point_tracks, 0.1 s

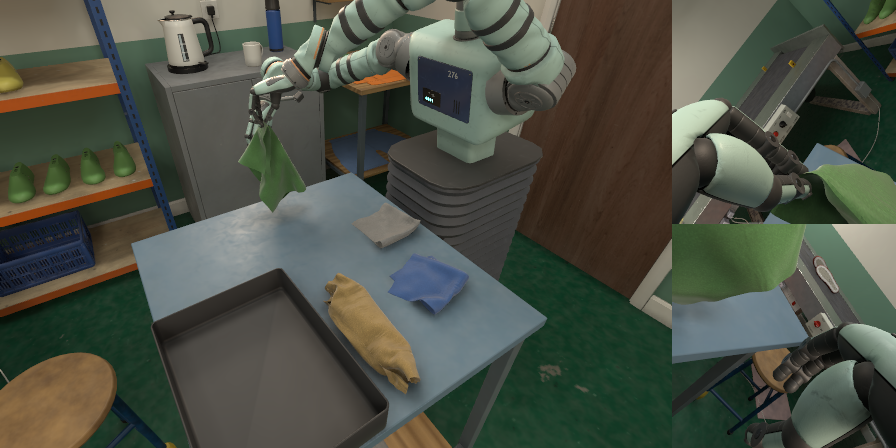R -213 -229 1063, -7 88 47, -46 39 -80, 38, tips 13 14 104, 17 65 105, 4 65 105. L -166 -231 843, -24 80 55, 95 7 31, 0, tips 13 -31 105, 18 -41 105, 5 -40 105. Base. Camera 576, -1 -80 -60
0: (258.9, 98.4, 1.007)
1: (266.1, 140.0, 1.087)
2: (253.4, 144.5, 1.040)
3: (0.013, 0.014, 0.104)
4: (0.017, 0.065, 0.105)
5: (0.004, 0.065, 0.105)
10: (268.6, 65.4, 0.777)
11: (265.7, 121.1, 0.846)
12: (256.7, 119.7, 0.840)
13: (0.013, -0.031, 0.105)
14: (0.018, -0.041, 0.105)
15: (0.005, -0.040, 0.105)
base: (0.000, 0.000, 0.000)

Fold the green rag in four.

0: (256.7, 102.1, 1.013)
1: (264.2, 143.2, 1.093)
2: (250.7, 147.6, 1.047)
3: (0.013, 0.013, 0.104)
10: (261.5, 64.0, 0.776)
11: (265.2, 120.2, 0.848)
12: (256.2, 120.0, 0.842)
13: (0.016, -0.064, 0.088)
14: (0.015, -0.021, 0.094)
15: (0.004, -0.031, 0.100)
